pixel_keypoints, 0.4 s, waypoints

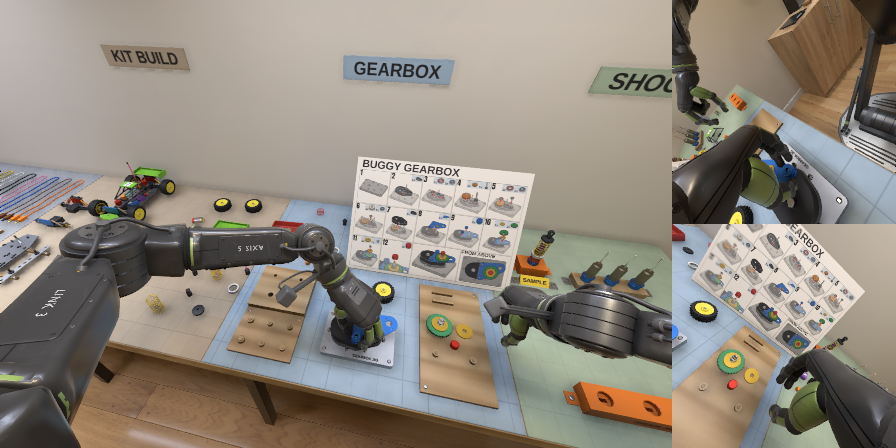R 318 198 552, 0 77 64, 21 -63 75, 30, tips 15 25 124, 24 69 126, 6 69 125, -10 40 66, -21 39 59. L 40 225 595, 1 75 66, -84 -35 42, 24, tips 15 -27 124, 24 -66 125, 6 -66 125, -10 -40 66, -21 -39 60. Base. Camera 624, 0 -76 -65

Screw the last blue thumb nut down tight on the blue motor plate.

R693596501669675496663636504t500500500i500500500m500500500r500500500l500500500 L521613496507657495530670499t499499500i500500501m500501500r500500500l500500500 B500500500
